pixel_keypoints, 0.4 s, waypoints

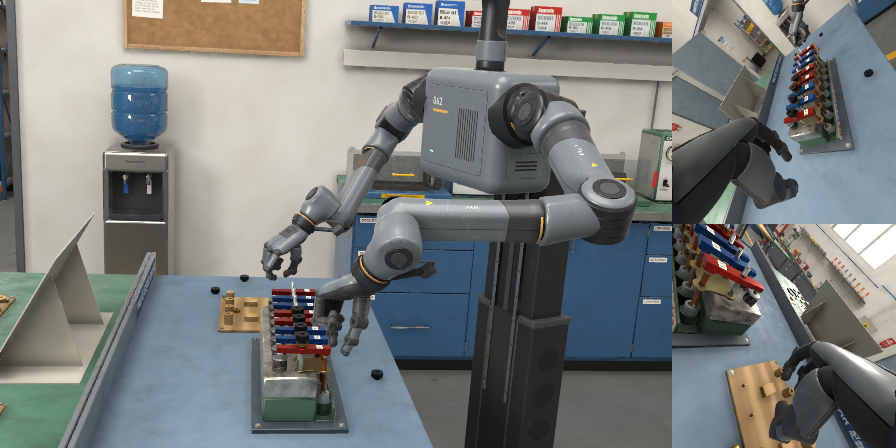R -145 136 2013, -21 93 31, -74 5 -67, 16, tips 17 24 107, 26 69 109, 6 44 75, -13 40 67. L 4 199 1345, -18 98 11, 66 21 -73, 13, tips 16 -26 123, 25 -67 125, 6 -43 74, -13 -40 67. Base. Camera 719, 5 -97 -23

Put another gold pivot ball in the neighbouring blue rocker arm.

R452532544440592541436596541t500500500i500500500m500500500r500500500 L514572500508680499494669501t500500500i500500500m500500500r500500500 B500500500
